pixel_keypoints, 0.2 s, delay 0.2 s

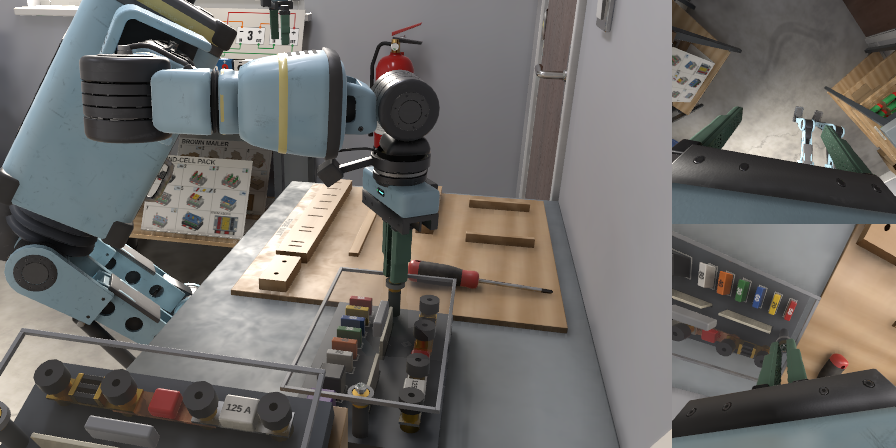R 75 57 812, -1 92 39, -38 -36 85, 9. L -146 -487 1687, 0 92 39, 30 37 -88, 110. Base. Camera 1255, 0 -92 -39

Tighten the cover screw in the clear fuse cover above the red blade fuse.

R562429501569575495547555506 L442150500 B500500500
